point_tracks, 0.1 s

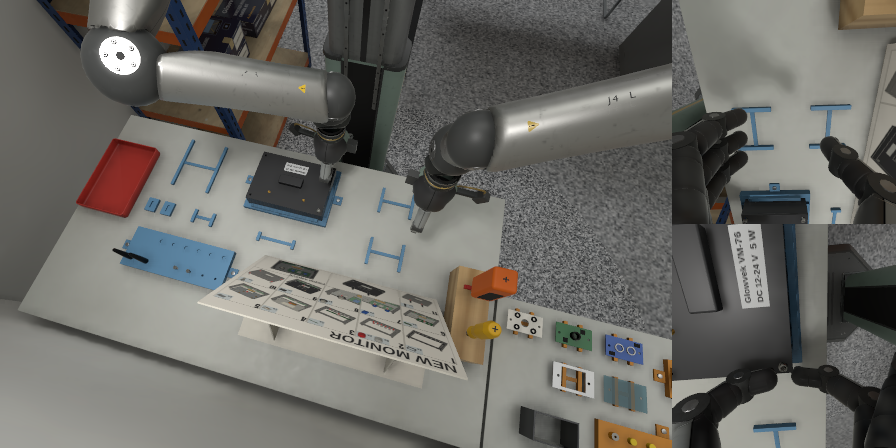R -13 -142 828, -2 34 94, 27 -90 33, 11, tips 0 -15 129, 23 101 131, 0 14 131, -23 98 133. L 184 -31 711, 2 34 94, -37 88 -31, 69, tips 0 44 145, 23 -43 147, 0 -43 147, -23 -43 147. Base. Camera 789, -2 -35 -94
0: (330.0, 138.7, 0.715)
1: (328.2, 171.6, 0.823)
2: (331.7, 161.1, 0.833)
3: (0.000, -0.015, 0.129)
4: (0.023, 0.101, 0.131)
5: (0.000, 0.014, 0.131)
6: (-0.023, 0.098, 0.133)
10: (435.0, 183.0, 0.599)
11: (414.4, 226.6, 0.698)
12: (426.3, 190.9, 0.725)
13: (0.000, 0.044, 0.145)
14: (0.023, -0.043, 0.147)
15: (0.000, -0.043, 0.147)
16: (-0.023, -0.043, 0.147)
base: (0.000, 0.000, 0.000)

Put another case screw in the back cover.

0: (329.8, 138.2, 0.713)
1: (327.9, 171.4, 0.821)
2: (331.4, 160.7, 0.831)
4: (0.023, 0.103, 0.129)
5: (0.000, 0.014, 0.130)
6: (-0.023, 0.101, 0.131)
10: (435.0, 183.0, 0.599)
11: (414.4, 226.6, 0.698)
12: (426.4, 190.8, 0.725)
